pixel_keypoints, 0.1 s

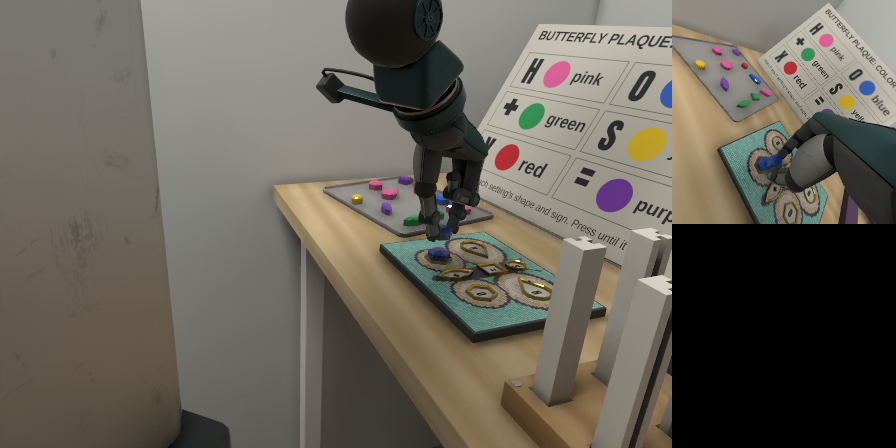R 118 1 561, -2 93 36, 76 -22 61, 8, tips 15 31 124, 15 63 125, 7 45 64. Base. Camera 262, 3 -93 -37

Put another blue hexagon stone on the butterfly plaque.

R651354409629535422643529410t501508498i501492498m500500500 B500500500
